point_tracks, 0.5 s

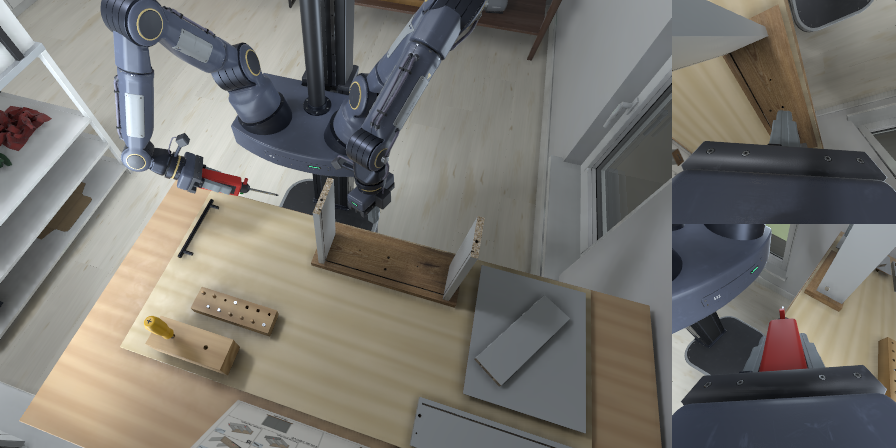R -299 -108 1068, 83 28 48, 20 66 -73, 42. L 92 -17 962, 12 59 80, 67 -64 37, 0. Base. Camera 988, -2 -51 -86
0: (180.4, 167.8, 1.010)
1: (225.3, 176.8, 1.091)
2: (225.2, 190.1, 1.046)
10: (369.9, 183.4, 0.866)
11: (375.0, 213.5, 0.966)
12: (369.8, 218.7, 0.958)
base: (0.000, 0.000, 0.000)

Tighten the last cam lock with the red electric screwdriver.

0: (201.5, 188.1, 1.060)
1: (247.2, 195.3, 1.103)
2: (242.7, 208.8, 1.070)
10: (372.6, 225.4, 0.925)
11: (372.3, 246.3, 1.031)
12: (366.9, 251.1, 1.024)
